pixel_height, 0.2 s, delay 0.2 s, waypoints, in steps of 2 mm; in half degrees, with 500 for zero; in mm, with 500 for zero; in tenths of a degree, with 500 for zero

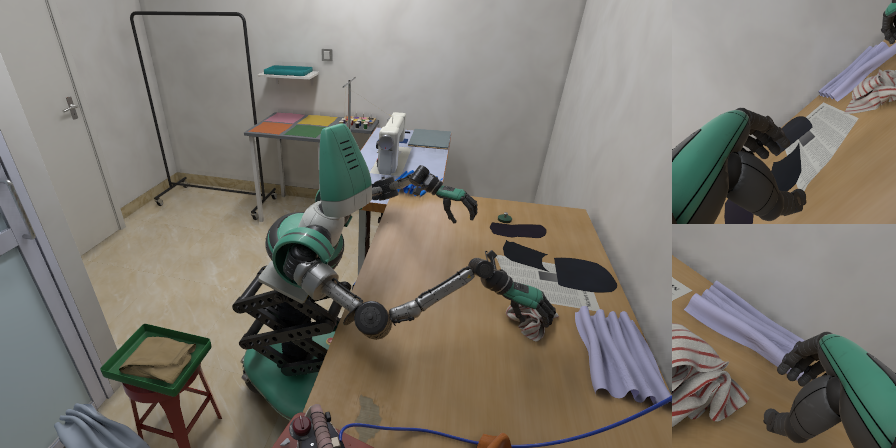R 552 831 876, 33 94 -11, 88 -35 -33, 43, tips 15 18 124, 21 76 125, 4 76 125, -12 76 122, -28 78 109. L 455 753 1312, 40 88 -24, -77 47 43, 52, tips 15 -13 124, 21 -80 125, 4 -80 125, -12 -81 122, -27 -83 109. Base. Camera 1731, -1 51 86, 100 1 0

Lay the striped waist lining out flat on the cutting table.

R542323434508510519501t500500500i500500500m500500500r500500500l500500500 L462217488500500501500t500501500i500500500m500500501r500501500l499499500 B500500501
